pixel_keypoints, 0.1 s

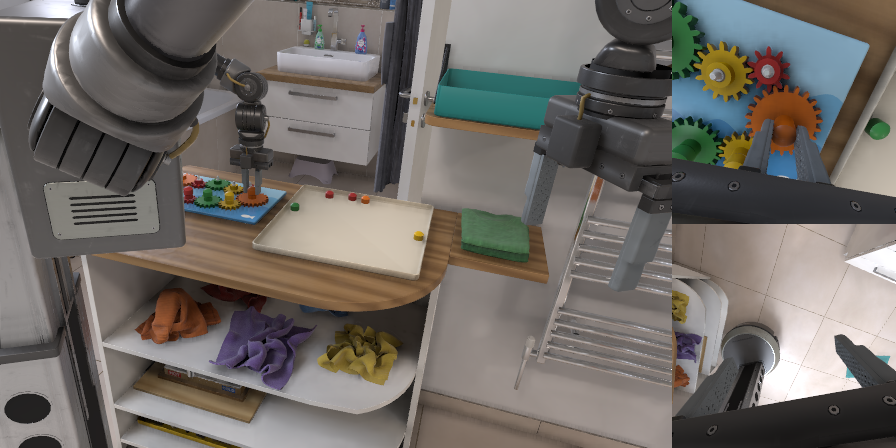R 219 15 456, -6 89 45, 28 45 -85, 110. L -240 -100 1422, -6 89 45, 97 16 -18, 25. Base. Camera 619, 6 -89 -45

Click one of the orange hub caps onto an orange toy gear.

R777330501 L415387500426449499407445501
